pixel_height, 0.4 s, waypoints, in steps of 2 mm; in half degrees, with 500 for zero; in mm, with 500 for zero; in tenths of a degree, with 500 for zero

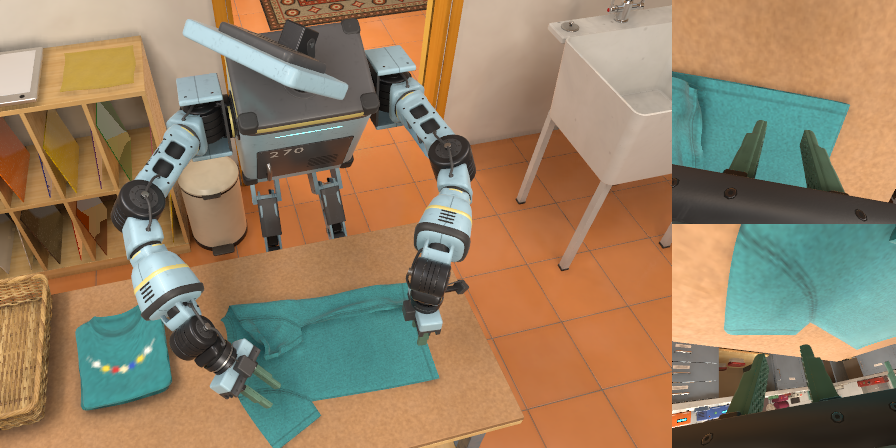R -140 1173 567, 69 68 -24, 34 -1 94, 35. L 190 1171 716, 0 100 1, 15 1 -99, 37. Base. Camera 2048, 0 75 67, 100 0 0

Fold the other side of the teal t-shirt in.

R269393437 L419331439 B518498500
